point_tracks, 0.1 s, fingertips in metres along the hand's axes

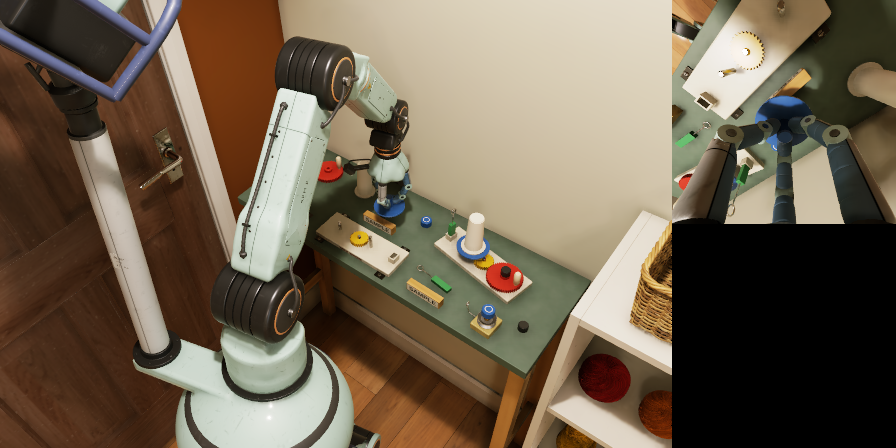R 128 -59 1435, 9 69 72, 39 -69 61, 12, tips 0 -13 146, 13 7 146, -12 7 146. Camera 1100, -8 -68 -73
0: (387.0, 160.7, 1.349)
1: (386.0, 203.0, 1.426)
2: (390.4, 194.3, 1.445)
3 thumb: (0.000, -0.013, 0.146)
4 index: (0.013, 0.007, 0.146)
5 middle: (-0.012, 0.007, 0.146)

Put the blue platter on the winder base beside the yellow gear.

0: (377.2, 169.0, 1.308)
1: (377.4, 210.6, 1.388)
2: (380.4, 204.9, 1.400)
3 thumb: (0.000, 0.002, 0.138)
4 index: (-0.007, -0.004, 0.133)
5 middle: (0.007, -0.004, 0.134)
